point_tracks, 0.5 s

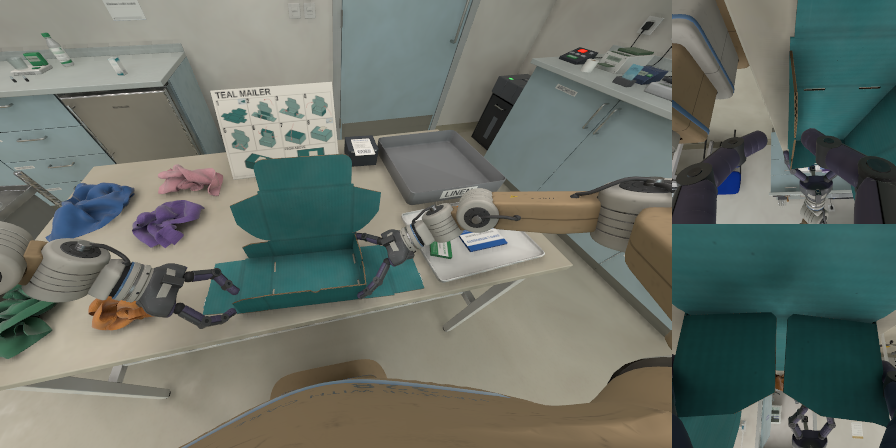R 49 109 585, -78 47 40, 13 76 -63, 126, tips 0 -87 137, 0 80 141. L -218 159 463, 66 41 63, -14 -76 63, 28, tips 0 23 146, 0 -22 147. Base. Head -10 50. Camera 560, 0 -64 -77
0: (394.6, 244.7, 0.537)
1: (348.8, 241.8, 0.631)
2: (359.3, 291.3, 0.539)
3: (0.000, -0.087, 0.137)
4: (0.000, 0.080, 0.141)
10: (162.8, 286.9, 0.387)
11: (231.2, 289.0, 0.478)
12: (227.4, 311.7, 0.447)
13: (0.000, 0.023, 0.146)
14: (0.000, -0.022, 0.147)
base: (0.000, 0.000, 0.000)
head: (-0.173, 0.874)

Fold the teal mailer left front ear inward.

0: (394.5, 245.9, 0.539)
1: (349.0, 243.1, 0.634)
2: (359.6, 292.5, 0.541)
3: (0.000, -0.076, 0.143)
4: (0.000, 0.060, 0.148)
10: (192.2, 272.0, 0.447)
11: (245.3, 278.9, 0.541)
12: (242.4, 298.2, 0.511)
